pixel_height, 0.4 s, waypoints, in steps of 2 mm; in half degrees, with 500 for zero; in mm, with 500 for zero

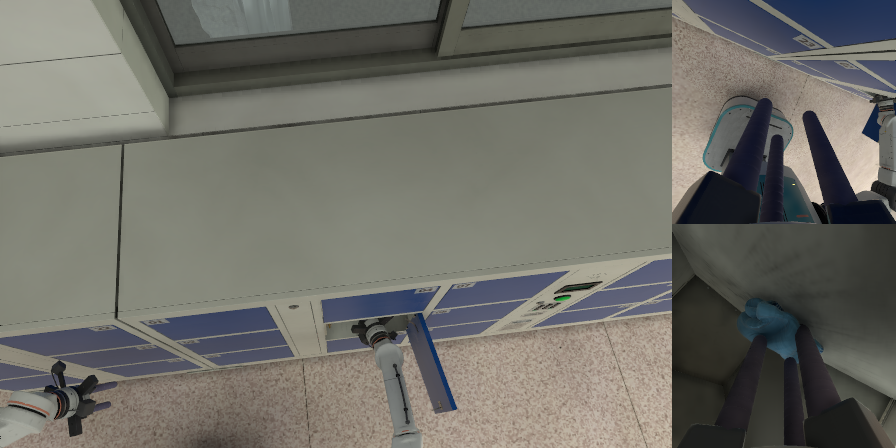R 81 1749 403, -31 52 79, 20 85 -48, 40. L -600 1394 95, 26 94 23, 70 -34 62, 44. Camera 2153, 0 93 37, 100 0 0

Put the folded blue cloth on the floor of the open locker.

R360304202498500500528 L104392380
